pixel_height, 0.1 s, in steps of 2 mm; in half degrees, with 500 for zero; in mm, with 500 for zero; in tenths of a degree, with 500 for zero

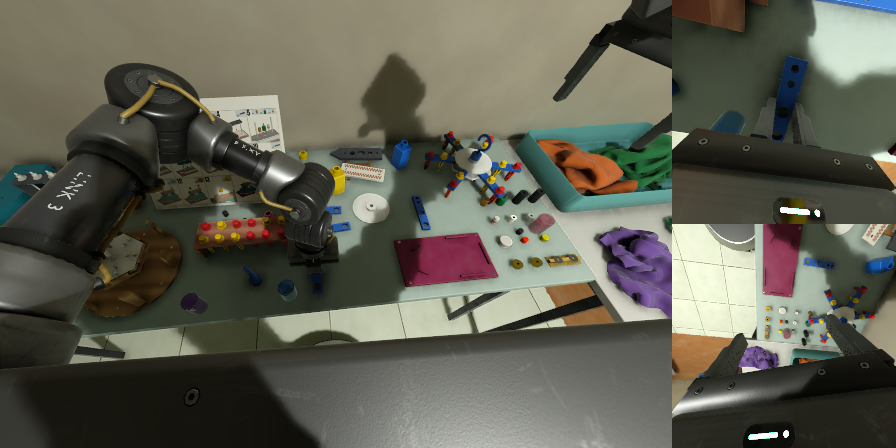R 375 208 317, 0 100 0, -43 0 90, 110. L -51 601 247, 0 100 0, 100 0 9, 23. Base. Camera 1449, 0 84 54, 100 0 0

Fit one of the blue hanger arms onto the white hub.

R602112621 L309259446500491500492 B500500500
